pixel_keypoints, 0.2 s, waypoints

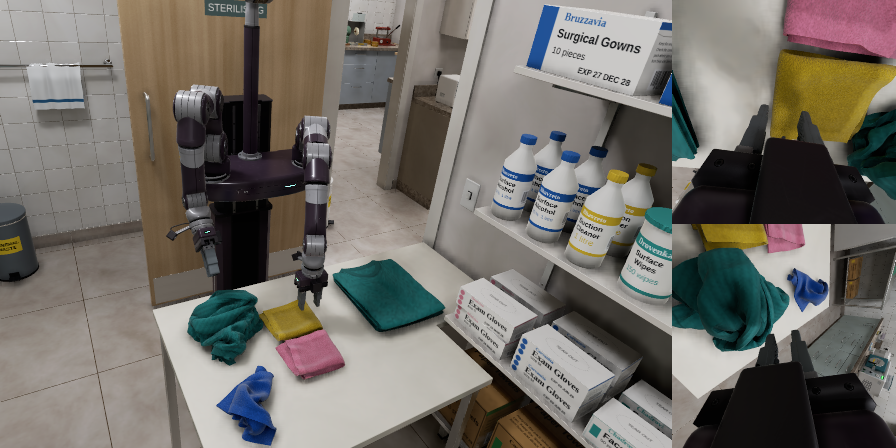R -359 138 1346, 28 94 -16, 44 -28 -86, 22. L -87 257 1494, -11 86 49, -89 14 -44, 44. Base. Camera 1815, 10 -87 -48

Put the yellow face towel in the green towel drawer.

R367511500 L475578505463625505481618505 B500500500
